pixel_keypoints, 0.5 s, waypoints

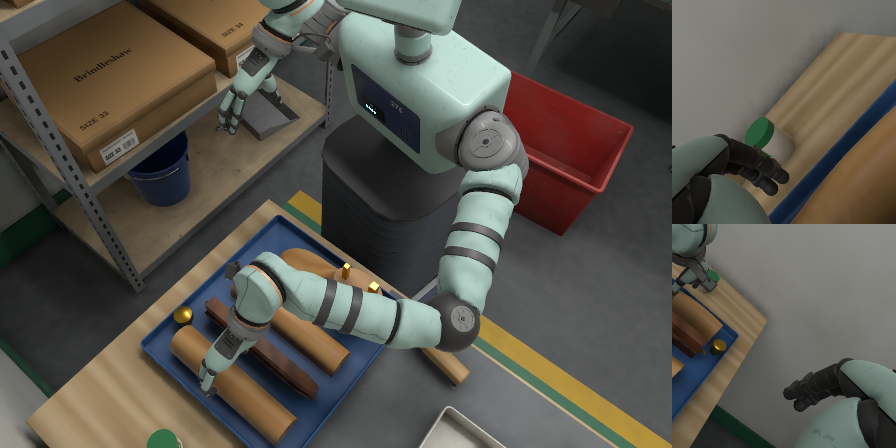R -138 -185 882, -5 54 84, -75 53 -39, 81, tips 13 -10 103, 18 89 104, 3 90 105. L -180 236 860, -5 54 84, 63 -64 45, 68, tips 13 1 105, 18 -79 105, 4 -80 105. Camera 934, 6 -54 -84

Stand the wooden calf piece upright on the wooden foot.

R412251500 L381674503409682503369745500t500500499m500500500
